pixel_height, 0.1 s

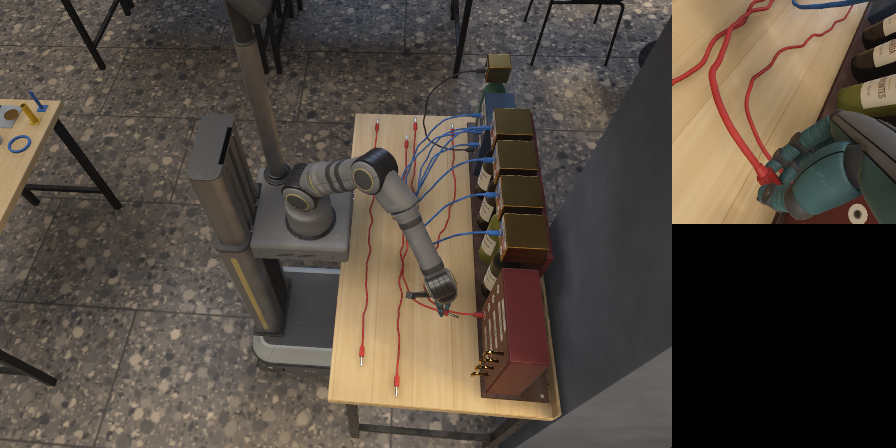R 221 1348 545, 5 91 -40, 34 36 87, 10, tips 13 27 105, 19 48 106, 3 49 105. Base. Camera 1476, -5 85 52, 100 5 0

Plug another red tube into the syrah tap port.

R450304132495479505490t502515495i498488496m500497498 B500500500
